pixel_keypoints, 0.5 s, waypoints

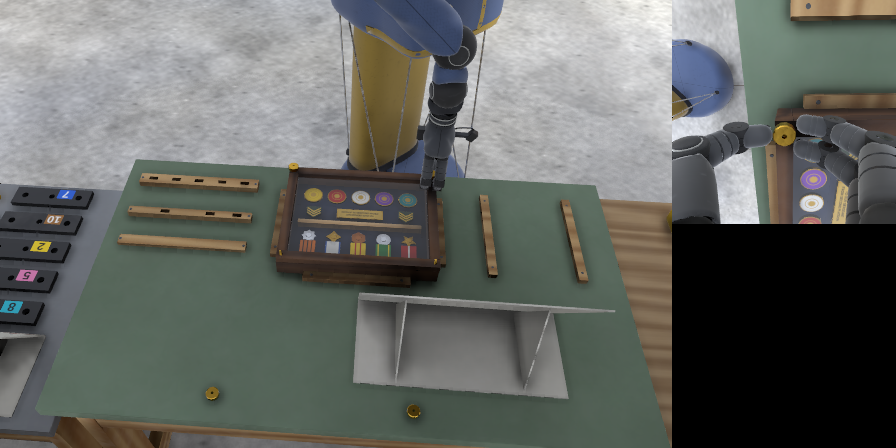R 232 -117 1429, -1 62 78, -14 77 -62, 24, tips 0 -24 158, 15 22 160, -15 22 160. Base. Camera 1094, 1 -63 -78

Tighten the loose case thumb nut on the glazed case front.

R600374500593420498592435502t500503499i500498500m500497499 B500500500
